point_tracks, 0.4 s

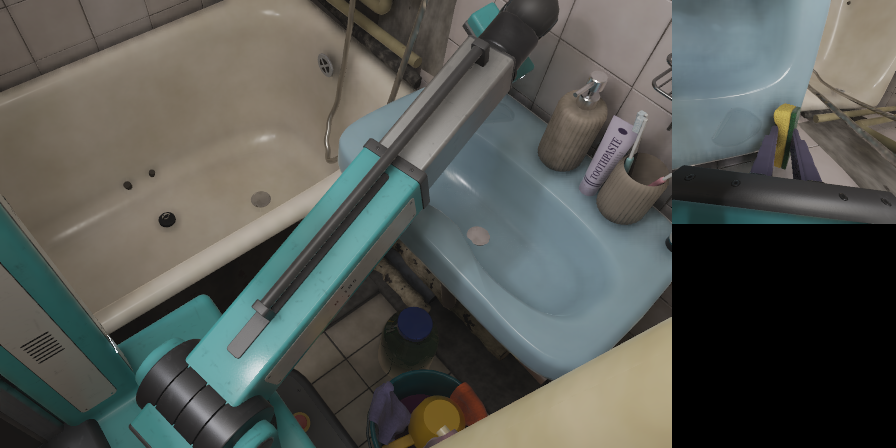R 255 -284 1097, -11 8 99, -53 -85 1, 21. Camera 1379, 2 -56 -83
0: (492.5, 50.0, 0.978)
1: (474.5, 83.0, 1.097)
2: (463.0, 64.9, 1.097)

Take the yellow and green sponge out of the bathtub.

0: (506.6, 65.6, 0.974)
1: (487.2, 97.0, 1.092)
2: (476.3, 80.1, 1.093)
